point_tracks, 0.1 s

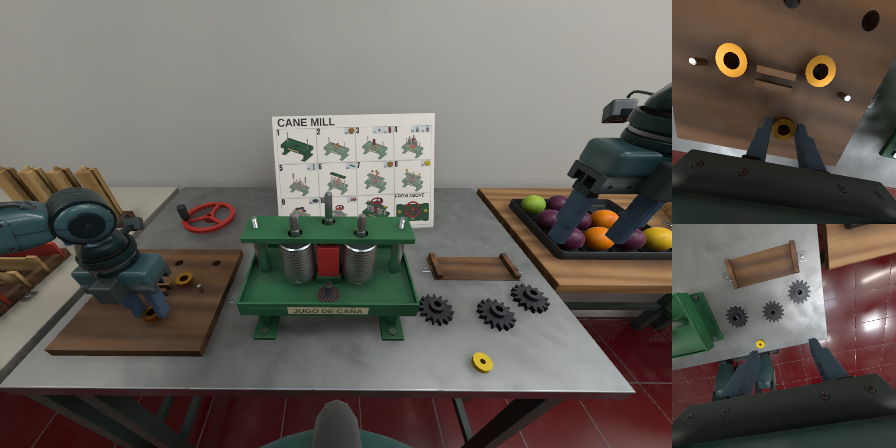R 338 12 347, 0 79 62, 100 0 0, 68. L -334 154 470, 0 79 61, 100 0 -1, 32. Base. Head 0 38. Camera 433, 0 -79 -61
0: (657.8, 144.0, 0.273)
1: (555.8, 231.7, 0.347)
2: (621.8, 231.9, 0.347)
10: (115.4, 261.7, 0.397)
11: (163.9, 308.6, 0.469)
12: (135.4, 308.5, 0.470)
base: (0.000, 0.000, 0.000)
head: (0.002, 0.660)

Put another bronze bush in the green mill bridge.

0: (657.8, 143.9, 0.273)
1: (555.8, 231.6, 0.347)
2: (621.7, 231.9, 0.347)
10: (115.2, 261.7, 0.396)
11: (155.1, 308.6, 0.469)
12: (144.1, 308.5, 0.469)
head: (0.000, 0.660)
